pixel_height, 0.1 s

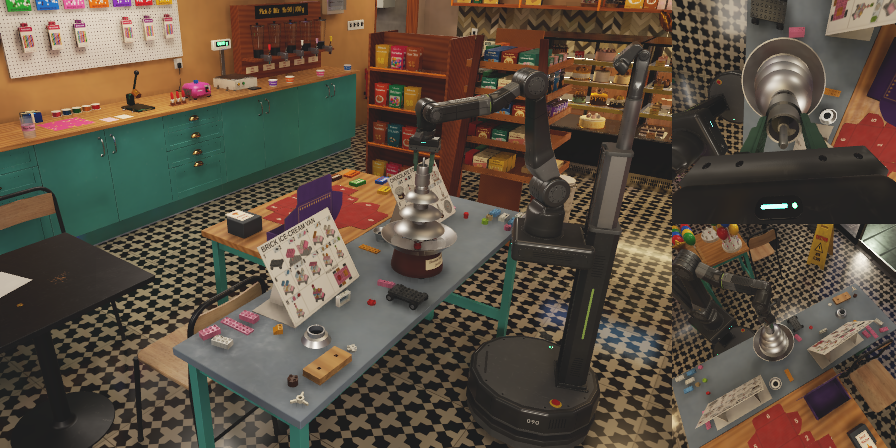R 330 670 2016, 0 100 0, -93 0 38, 46. Base. Camera 1093, 0 41 91, 100 0 0

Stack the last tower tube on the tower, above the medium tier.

R422171411500500500490 B500500500
